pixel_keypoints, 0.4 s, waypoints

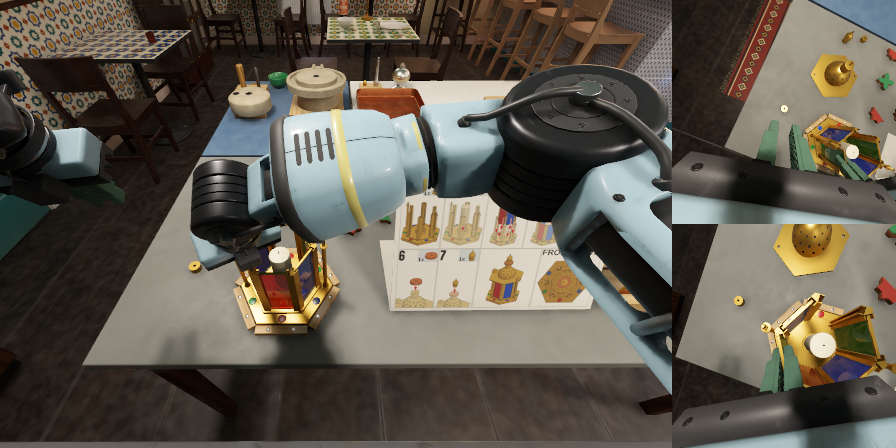R -158 56 489, -20 38 91, 87 -36 34, 3. L -336 -40 408, -7 31 95, 98 -15 12, 16. Base. Head 0 47. Camera 558, 0 -68 -73

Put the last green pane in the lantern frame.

R406528552408561543417555539 L191389500 B500500500
